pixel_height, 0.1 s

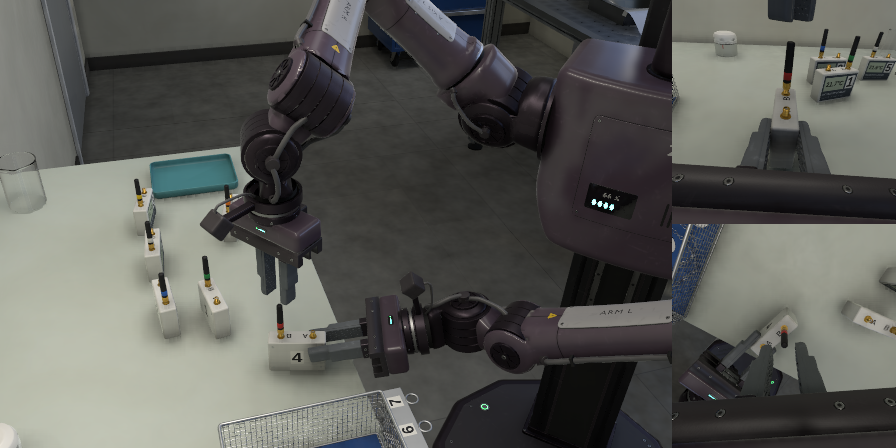R -70 551 664, 0 100 1, -80 0 60, 22. L -19 653 667, -98 21 -1, -1 0 100, 25. Camera 692, 1 56 83, 100 -1 0

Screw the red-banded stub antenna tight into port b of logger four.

R277293132500445500500 L317344039500500500477
